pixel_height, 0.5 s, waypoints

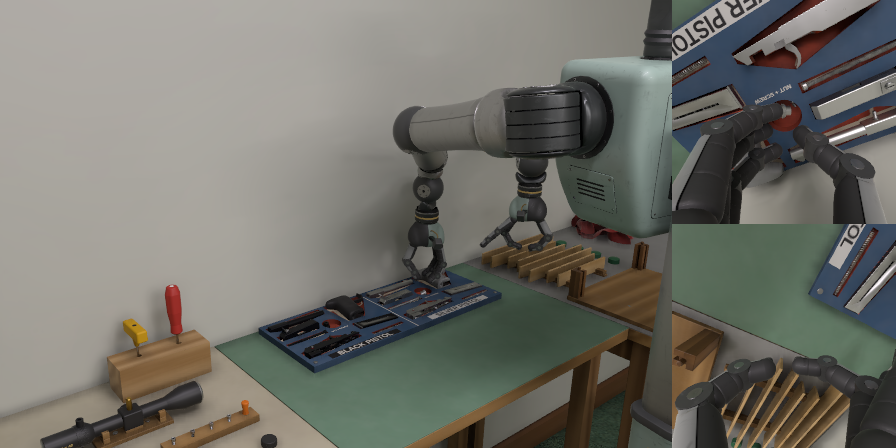R 484 613 1617, 1 100 0, -92 1 38, 14, tips 0 -17 129, 23 102 129, 0 15 130, -23 100 132. L 226 675 1602, 0 100 1, -99 0 -13, 19, tips 0 18 145, 23 -10 146, 0 -19 147, -23 -7 145. Base. Camera 739, 0 32 95, 100 0 0

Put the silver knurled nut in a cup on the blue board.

R524249125500500500501t500500500i500500500m500500500r500503497 L423269075500500500495t500500500i500495501m500503499r500492502 B500500500
